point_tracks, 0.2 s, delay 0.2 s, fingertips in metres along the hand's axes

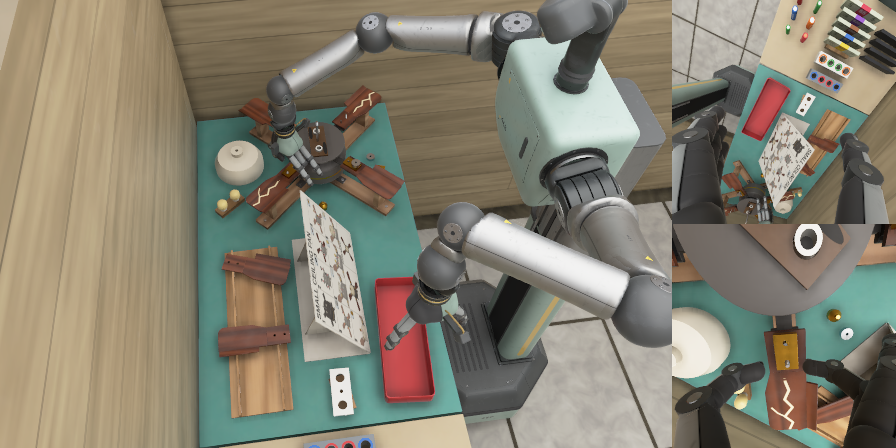R -143 -182 1824, 2 55 83, 79 50 -35, 38, tips 0 -29 129, 23 102 129, 0 27 131, -23 103 129. L 170 197 1150, 1 56 83, -89 39 -25, 126, tips 0 76 145, 23 -74 147, 0 -74 147, -23 -74 147. Base. Camera 1565, 0 -56 -83
0: (284.6, 136.8, 1.724)
1: (280.9, 159.0, 1.834)
2: (295.4, 167.8, 1.814)
3 thumb: (0.000, -0.029, 0.129)
4 index: (0.023, 0.102, 0.129)
5 middle: (0.000, 0.027, 0.131)
6 ring: (-0.023, 0.103, 0.129)
10: (431.3, 297.1, 1.050)
11: (390.6, 342.2, 1.132)
12: (455.1, 309.3, 1.169)
13 thumb: (0.000, 0.076, 0.145)
14 index: (0.023, -0.074, 0.147)
15 middle: (0.000, -0.074, 0.147)
16 ring: (-0.023, -0.074, 0.147)
base: (0.000, 0.000, 0.000)

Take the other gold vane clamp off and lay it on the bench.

0: (286.0, 142.6, 1.742)
1: (282.1, 164.2, 1.852)
2: (296.6, 173.1, 1.831)
10: (431.3, 297.0, 1.051)
11: (390.6, 342.2, 1.132)
12: (455.1, 309.3, 1.169)
